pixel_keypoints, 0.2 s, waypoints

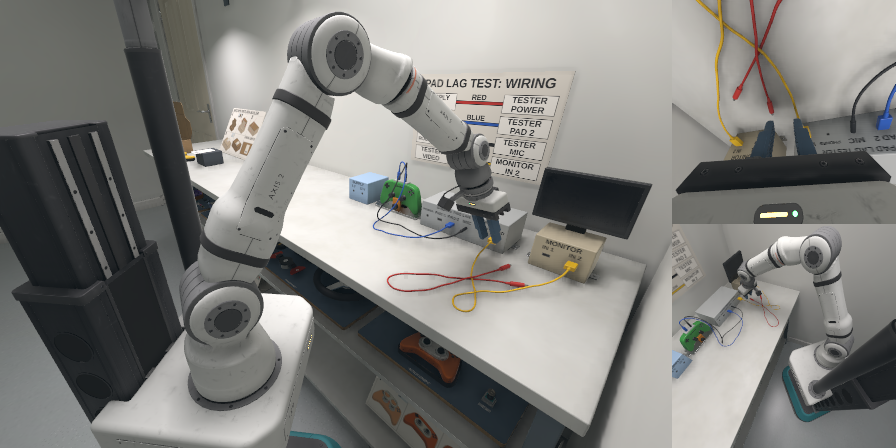R 373 28 742, 42 81 41, -41 -24 88, 27. Base. Camera 434, -2 -90 -43

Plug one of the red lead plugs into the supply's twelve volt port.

R659471479674541485660528486 B500500500
